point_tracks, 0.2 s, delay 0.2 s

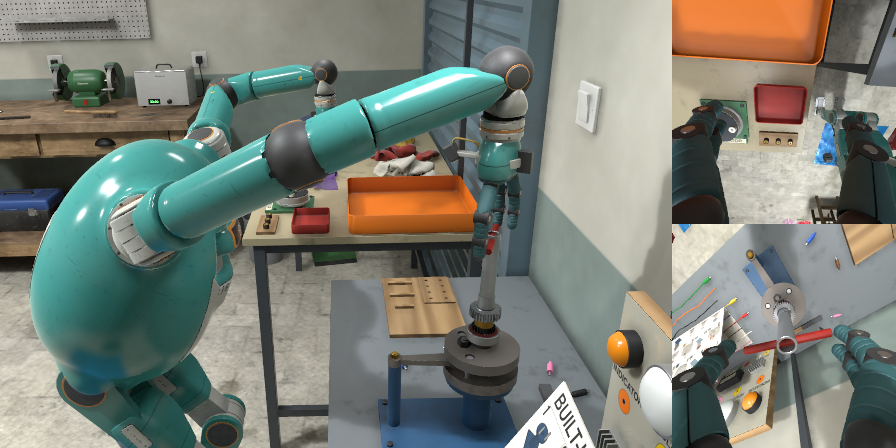R 235 14 890, 3 92 39, 51 -35 79, 109, tips 0 -63 145, 12 62 147, -12 63 147. L -24 -191 1695, 3 92 38, 1 38 -93, 126, tips 0 75 145, 12 -74 147, -12 -74 147. Base. Camera 726, -2 -92 -38
0: (498.3, 154.9, 0.843)
1: (478.5, 249.1, 0.840)
2: (504.5, 217.5, 0.941)
3: (0.000, -0.063, 0.145)
4: (0.012, 0.062, 0.147)
5: (-0.012, 0.063, 0.147)
10: (325.0, 113.9, 1.650)
11: (326.5, 163.2, 1.628)
12: (326.8, 149.1, 1.763)
13: (0.000, 0.075, 0.145)
14: (0.012, -0.074, 0.147)
15: (-0.012, -0.074, 0.147)
base: (0.000, 0.000, 0.000)

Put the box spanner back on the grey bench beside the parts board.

0: (501.4, 156.1, 0.845)
1: (484.4, 250.8, 0.839)
2: (504.6, 218.0, 0.945)
3: (0.000, -0.064, 0.146)
4: (0.012, 0.063, 0.147)
5: (-0.012, 0.063, 0.146)
10: (325.0, 113.9, 1.650)
11: (326.5, 163.3, 1.628)
12: (326.8, 149.1, 1.763)
